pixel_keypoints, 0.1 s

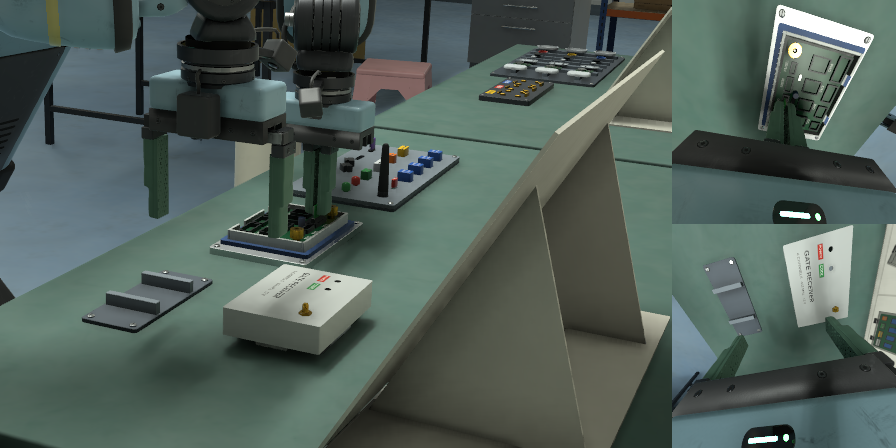R -106 -10 1003, -4 95 30, 92 15 -35, 109. L -20 -25 1295, -5 96 29, -93 -15 34, 4. Base. Camera 412, 5 -95 -30

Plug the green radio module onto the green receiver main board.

R382285500 L486320501474470500490474502 B500500500
